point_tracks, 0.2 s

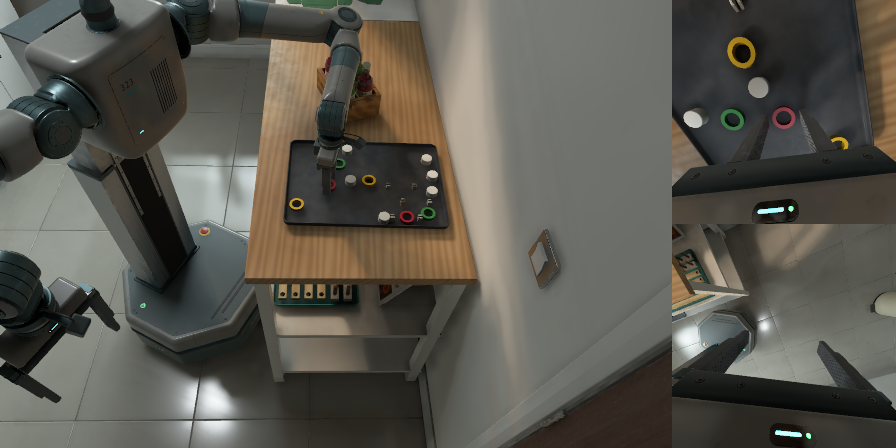R -432 229 794, -4 59 81, -45 71 -54, 128. L -21 -125 1406, -4 59 81, -22 78 -58, 58. Base. Camera 1941, 4 -59 -80
0: (49.9, 328.3, 0.697)
1: (112.5, 321.3, 0.834)
2: (48.0, 396.7, 0.754)
10: (329.1, 153.5, 1.310)
11: (325.1, 191.3, 1.384)
12: (330.9, 172.4, 1.429)
base: (0.000, 0.000, 0.000)

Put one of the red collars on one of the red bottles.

0: (49.8, 328.5, 0.698)
1: (112.4, 321.5, 0.834)
2: (47.9, 396.9, 0.754)
10: (328.9, 154.7, 1.313)
11: (324.9, 192.4, 1.387)
12: (330.7, 173.5, 1.433)
